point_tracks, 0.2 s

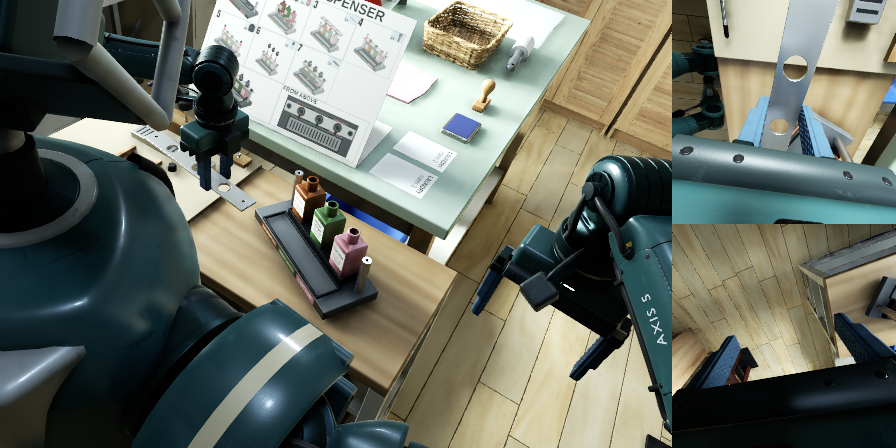R 214 122 589, -17 71 69, -78 -52 34, 110. L -214 -83 947, -16 71 69, 62 -47 63, 35. Base. Camera 1536, 16 -71 -69
0: (581.0, 261.9, 0.507)
1: (583.9, 369.3, 0.567)
2: (476.9, 299.8, 0.611)
10: (214.7, 119.5, 0.864)
11: (226.1, 169.9, 0.964)
12: (202.4, 182.9, 0.930)
base: (0.000, 0.000, 0.000)

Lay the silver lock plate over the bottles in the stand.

0: (581.2, 262.2, 0.507)
1: (583.9, 369.5, 0.567)
2: (477.0, 299.9, 0.611)
10: (245.2, 122.6, 0.845)
11: (247.0, 178.0, 0.934)
12: (237.5, 182.7, 0.921)
